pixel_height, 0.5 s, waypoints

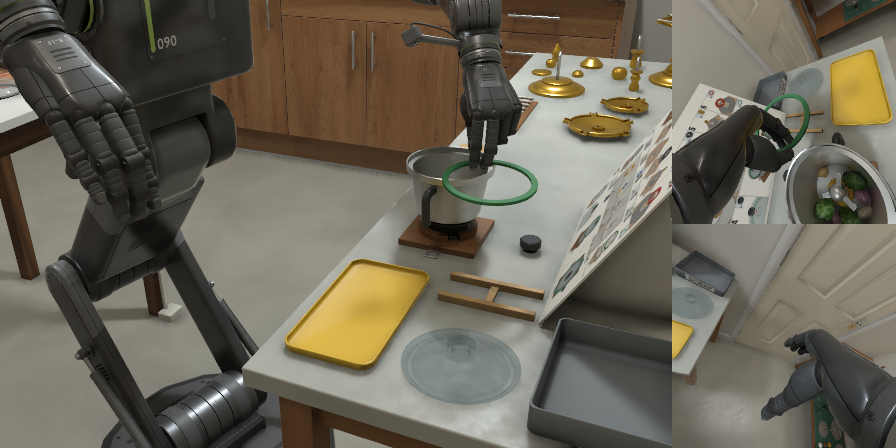R -219 265 614, 0 100 0, 76 0 -65, 96, tips 15 -12 123, 21 106 124, 4 106 125, -13 107 122, -28 104 102. L 203 414 1017, 0 100 -1, -11 1 99, 4, tips 15 -38 124, 24 -57 126, 7 -57 125, -10 -42 56, -22 -41 51. Base. Camera 584, -1 46 89, 100 3 0

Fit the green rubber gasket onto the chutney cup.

R107181320 L438127188500458500496t502483494i498509497m499509496r500499499l500500500 B500500500
